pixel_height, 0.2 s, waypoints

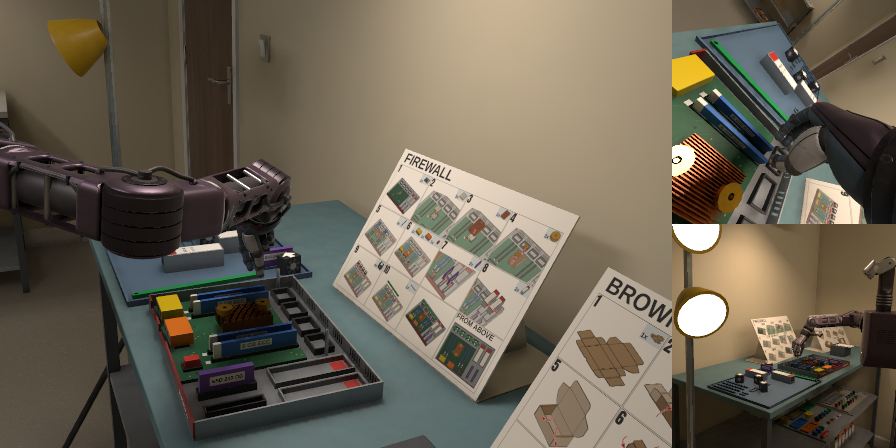R -119 465 1036, 16 99 5, -41 2 91, 19, tips 13 24 104, 20 55 105, 5 55 105, -8 33 56, -18 33 50. Base. Camera 554, 1 34 94, 100 -4 0

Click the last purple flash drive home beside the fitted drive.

R260254089503499495499t500500500i500500500m500500500r500500500l501500499 B500500500
